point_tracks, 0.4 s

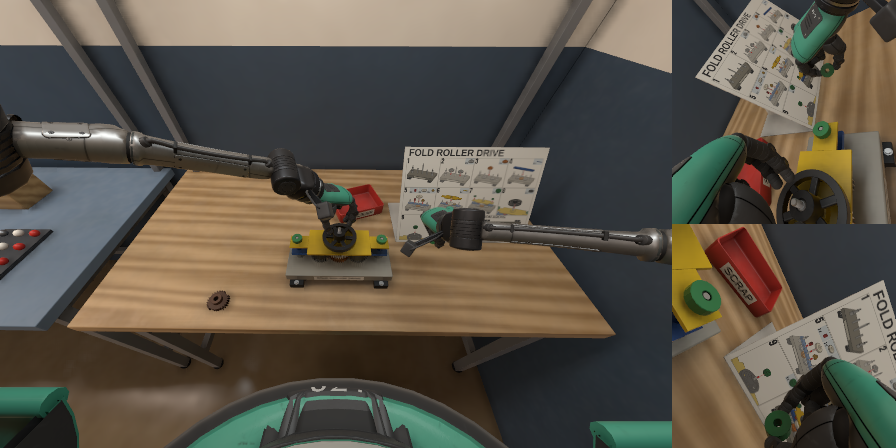R 266 39 605, 38 53 76, -20 -75 63, 12, tips 15 29 124, 15 66 125, 6 45 63, -10 43 56, -22 42 50. L 7 2 567, 2 66 75, -82 44 -37, 39, tips 15 -20 124, 24 -73 125, 7 -75 125, -10 -40 60, -22 -40 54. Base. Head 0 47. Camera 606, 0 -66 -75
0: (431.1, 212.3, 0.514)
1: (436.4, 242.2, 0.595)
2: (430.8, 232.9, 0.615)
3: (0.015, 0.029, 0.124)
4: (0.015, 0.066, 0.125)
5: (0.006, 0.045, 0.063)
6: (-0.010, 0.043, 0.056)
7: (-0.022, 0.042, 0.050)
10: (337.3, 186.6, 0.477)
11: (328.1, 229.0, 0.556)
12: (347.2, 218.8, 0.578)
13: (0.015, -0.020, 0.124)
14: (0.024, -0.073, 0.125)
15: (0.007, -0.075, 0.125)
16: (-0.010, -0.040, 0.060)
17: (-0.022, -0.040, 0.054)
base: (0.000, 0.000, 0.000)
head: (0.001, 0.821)

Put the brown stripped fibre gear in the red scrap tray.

0: (418.9, 198.7, 0.492)
1: (411.1, 234.1, 0.579)
2: (408.2, 228.1, 0.592)
3: (0.016, 0.045, 0.119)
4: (0.018, 0.050, 0.120)
6: (-0.010, 0.043, 0.055)
7: (-0.021, 0.041, 0.051)
10: (305.0, 188.7, 0.450)
11: (300.2, 233.5, 0.528)
12: (320.6, 221.6, 0.552)
13: (0.015, -0.019, 0.124)
16: (-0.010, -0.040, 0.064)
17: (-0.021, -0.040, 0.058)
head: (0.001, 0.819)
